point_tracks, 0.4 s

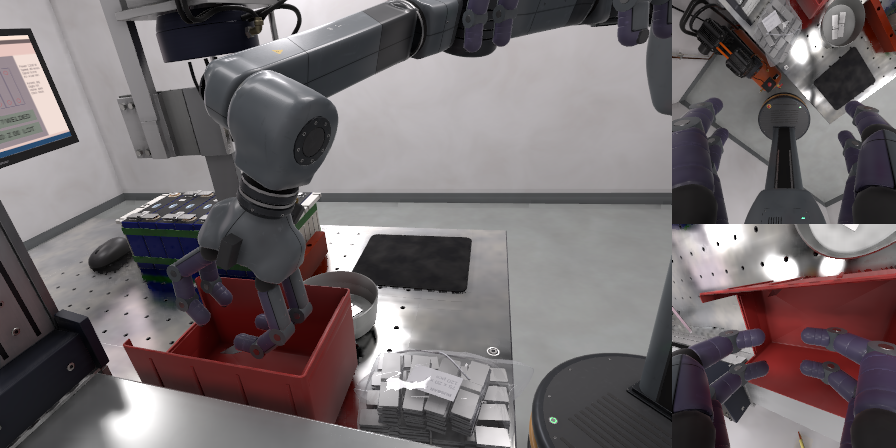R -130 127 503, -31 83 46, 87 45 -22, 39, tips 22 -30 157, 22 29 158, -22 29 157, -22 -29 157. L 214 -191 397, 14 90 42, -43 -33 84, 151, tips 22 88 176, 22 -88 176, -22 -88 176, -22 88 176. Camera 415, -13 -90 -42
0: (251.5, 247.5, 0.447)
1: (211.4, 313.1, 0.509)
2: (249.9, 337.2, 0.496)
3: (0.022, -0.030, 0.157)
4: (0.022, 0.029, 0.158)
5: (-0.022, 0.029, 0.157)
6: (-0.022, -0.029, 0.157)
10: (566.3, -126.4, 0.346)
11: (488.2, 33.5, 0.469)
12: (647.7, 19.9, 0.325)
13: (0.022, 0.088, 0.176)
14: (0.022, -0.088, 0.176)
15: (-0.022, -0.088, 0.176)
16: (-0.022, 0.088, 0.176)

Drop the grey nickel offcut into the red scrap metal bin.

0: (263.5, 182.5, 0.428)
1: (213.6, 255.5, 0.494)
2: (275.2, 288.6, 0.473)
3: (0.022, -0.044, 0.174)
4: (0.022, 0.044, 0.174)
5: (-0.022, 0.045, 0.174)
6: (-0.022, -0.045, 0.174)
10: (566.7, -126.7, 0.346)
11: (488.5, 33.2, 0.469)
12: (648.0, 19.4, 0.325)
